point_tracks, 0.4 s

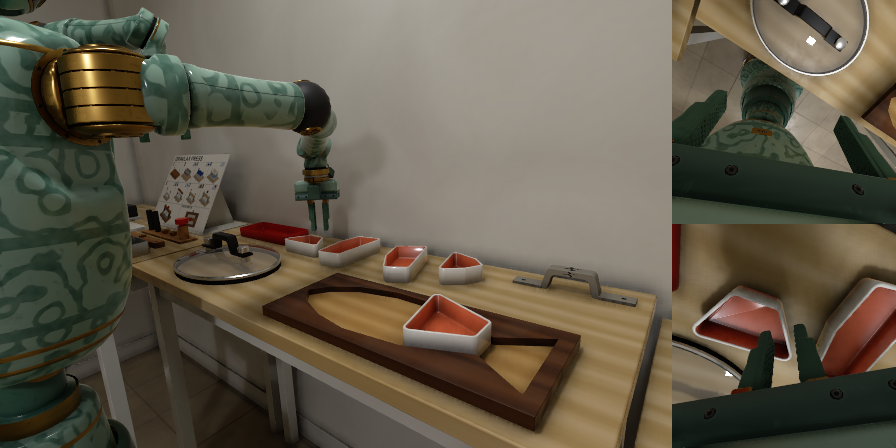R -43 5 1038, 7 97 22, 99 -3 -17, 22. L -377 -195 854, 7 97 22, 92 3 -39, 110. Base. Camera 309, -7 -97 -23
0: (315.5, 179.9, 1.012)
1: (311.5, 224.9, 1.041)
2: (326.7, 224.5, 1.034)
10: (154.0, 76.8, 0.827)
11: (186.1, 132.6, 0.828)
12: (141.9, 136.2, 0.879)
base: (0.000, 0.000, 0.000)

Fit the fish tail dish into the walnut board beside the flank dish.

0: (315.9, 181.4, 1.011)
1: (312.0, 226.3, 1.042)
2: (327.2, 225.9, 1.035)
10: (154.0, 76.8, 0.827)
11: (186.1, 132.6, 0.828)
12: (141.8, 136.3, 0.879)
